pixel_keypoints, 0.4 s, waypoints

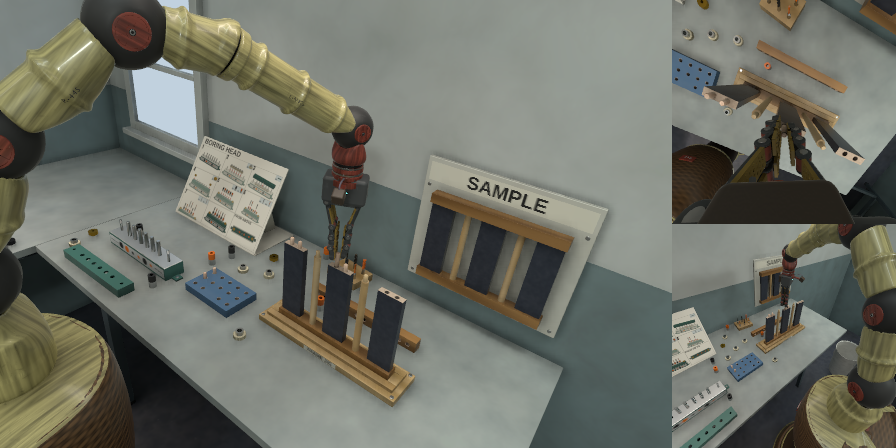R 7 56 995, -9 87 48, 98 16 -11, 9. Base. Camera 812, 9 -87 -48

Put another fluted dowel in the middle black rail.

R507471505497541504506543505 B500500500
